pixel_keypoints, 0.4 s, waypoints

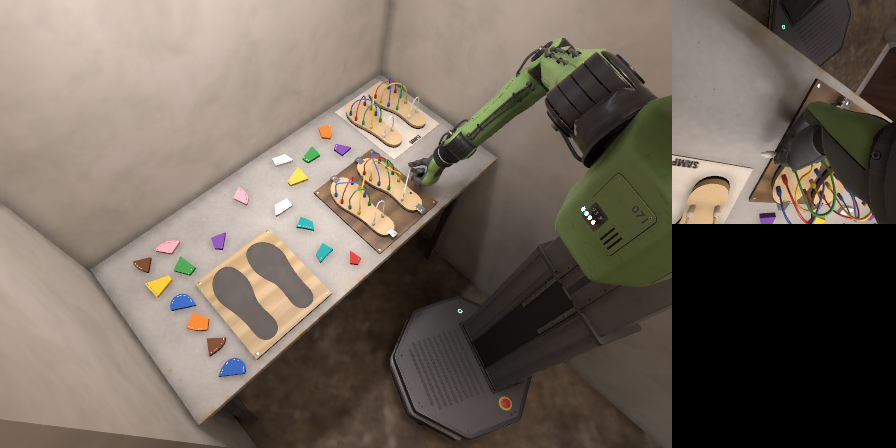R 241 -177 1316, -61 -26 75, 11 91 41, 0, tips 16 38 125, 17 53 126, 6 44 68, -10 41 60. Base. Camera 1105, 1 -49 -87

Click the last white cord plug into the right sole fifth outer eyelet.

R609410479577412485576421479t500509497i501492497m500500500r500500500 B500500500
